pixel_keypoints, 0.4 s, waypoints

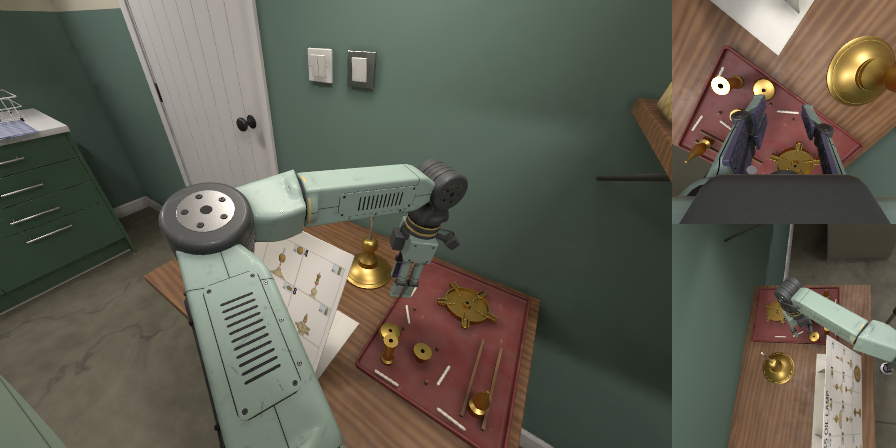R 142 127 614, -14 79 59, 0 -60 80, 46. Base. Camera 614, 0 -81 -59

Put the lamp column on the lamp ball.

R563599373559682381553638393 B500500500
